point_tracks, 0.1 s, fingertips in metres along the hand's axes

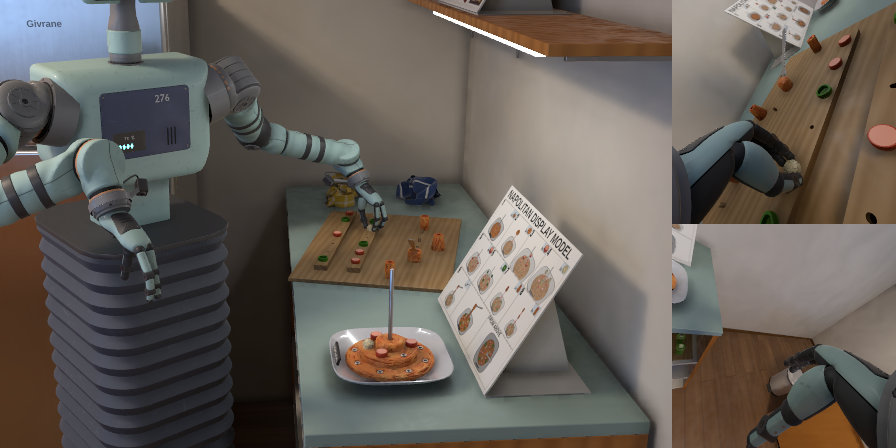R -306 93 1297, -1 95 32, 64 25 -73, 81, tips 13 -10 103, 18 89 104, 3 90 105. L 94 5 2239, 0 95 31, -78 -20 59, 18, tips 12 -23 105, 17 -52 106, 3 -55 105. Base. Camera 752, 0 -95 -32
0: (132.7, 209.3, 1.258)
1: (123.6, 273.4, 1.333)
2: (153.8, 292.8, 1.260)
3 thumb: (0.013, -0.010, 0.103)
4 index: (0.018, 0.089, 0.104)
5 middle: (0.003, 0.090, 0.105)
10: (370.6, 181.7, 2.202)
11: (364.2, 223.4, 2.250)
12: (375.6, 226.2, 2.228)
13 thumb: (0.012, -0.023, 0.105)
14 index: (0.017, -0.052, 0.106)
15 middle: (0.003, -0.055, 0.105)
base: (0.000, 0.000, 0.000)

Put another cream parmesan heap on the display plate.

0: (133.0, 209.2, 1.258)
1: (123.8, 273.2, 1.333)
2: (154.0, 292.7, 1.260)
10: (370.4, 182.2, 2.202)
11: (366.4, 224.4, 2.246)
12: (372.8, 226.0, 2.234)
13 thumb: (0.013, -0.028, 0.104)
14 index: (0.017, -0.051, 0.105)
15 middle: (0.003, -0.052, 0.105)
